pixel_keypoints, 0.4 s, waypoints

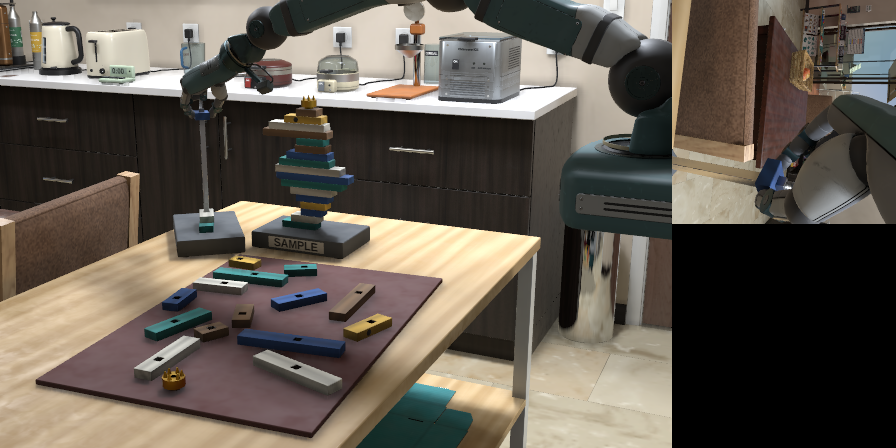R -260 -217 1728, -14 55 82, -98 5 -20, 12, tips 15 28 124, 15 65 125, 7 45 63. Base. Camera 526, -1 -96 -27

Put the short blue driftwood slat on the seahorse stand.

R370368521374425519364425521t502520494i503481494m500500500 B500500500
